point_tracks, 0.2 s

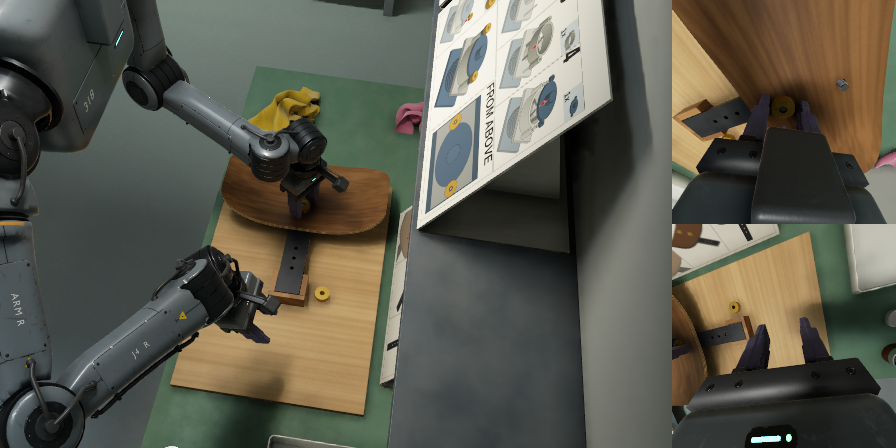R -128 178 1283, 37 49 79, -21 87 -44, 44. L -71 -43 1565, -5 56 82, 66 -60 45, 40. Base. Camera 1349, 5 -57 -82
0: (230.8, 295.4, 1.188)
1: (267.6, 306.6, 1.297)
2: (258.6, 339.8, 1.269)
10: (303.1, 168.5, 1.466)
11: (311.8, 195.0, 1.578)
12: (293.0, 211.3, 1.551)
base: (0.000, 0.000, 0.000)

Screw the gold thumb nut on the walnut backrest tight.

0: (230.8, 295.6, 1.189)
1: (267.4, 306.7, 1.298)
2: (258.4, 340.0, 1.269)
10: (303.2, 168.7, 1.466)
11: (305.5, 200.3, 1.569)
12: (299.8, 206.3, 1.560)
